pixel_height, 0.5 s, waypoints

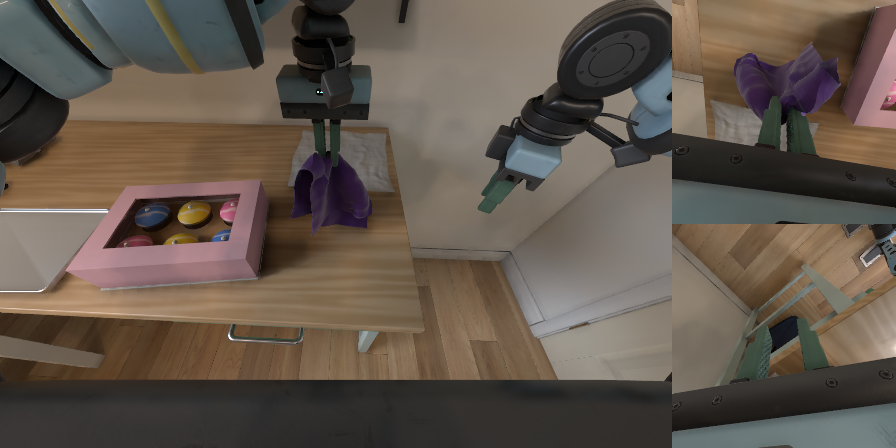R 263 276 272, -1 100 1, -50 1 -87, 30. L -12 219 308, 1 100 0, -100 1 6, 8. Base. Head 0 52. Camera 401, 0 79 62, 100 0 0

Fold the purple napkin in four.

R488197125 L308141216500500500497 B500500500 E500500
